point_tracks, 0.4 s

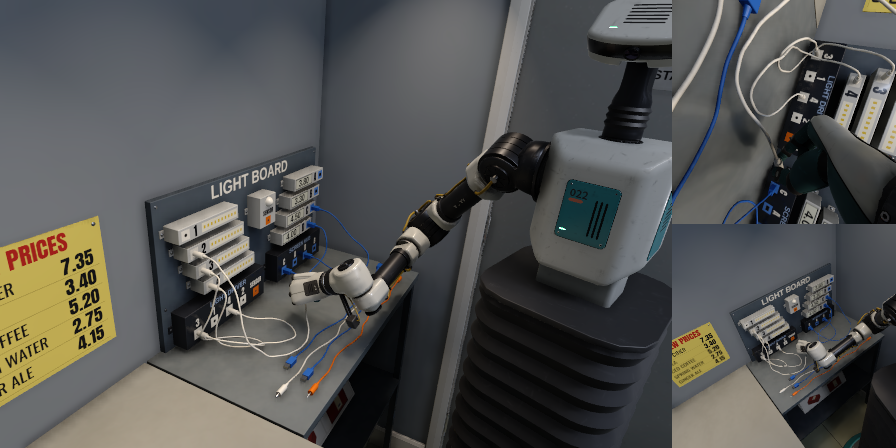R -90 196 1181, -17 21 96, -96 18 -21, 1, tips 14 35 124, 16 57 126, 7 45 62, -10 43 56, -22 41 51. Base. Camera 701, 6 -92 -38
0: (306.3, 293.5, 1.066)
1: (305.5, 294.9, 1.184)
2: (297.8, 296.6, 1.179)
3: (0.014, 0.035, 0.124)
4: (0.016, 0.057, 0.126)
5: (0.007, 0.045, 0.062)
6: (-0.010, 0.043, 0.056)
7: (-0.022, 0.041, 0.051)
base: (0.000, 0.000, 0.000)

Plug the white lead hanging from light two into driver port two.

0: (295.5, 298.3, 1.055)
1: (283.1, 298.8, 1.166)
2: (277.0, 303.0, 1.156)
3: (0.019, 0.062, 0.112)
4: (0.021, 0.029, 0.113)
6: (-0.010, 0.044, 0.055)
7: (-0.021, 0.041, 0.052)
